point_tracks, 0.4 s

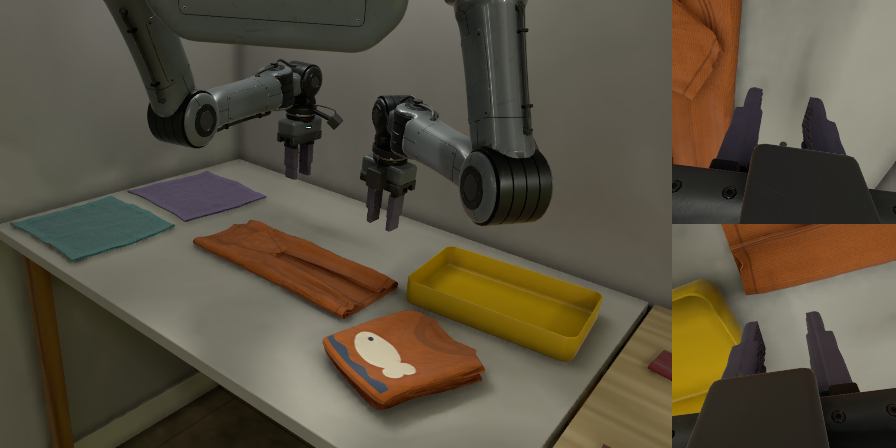R 90 -9 1209, -8 88 47, -73 -37 58, 36. L -86 -121 1429, -6 91 40, 63 -28 73, 36. Base. Camera 612, 6 -91 -40
0: (388.9, 160.4, 1.153)
1: (393.1, 223.5, 1.193)
2: (370.6, 212.9, 1.226)
10: (299.4, 118.3, 1.380)
11: (305.3, 167.4, 1.449)
12: (288.9, 172.7, 1.408)
base: (0.000, 0.000, 0.000)

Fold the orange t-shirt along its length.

0: (397.0, 166.4, 1.144)
1: (402.7, 230.9, 1.177)
2: (378.5, 221.7, 1.209)
10: (299.3, 118.4, 1.380)
11: (305.2, 167.5, 1.449)
12: (288.8, 172.7, 1.408)
base: (0.000, 0.000, 0.001)
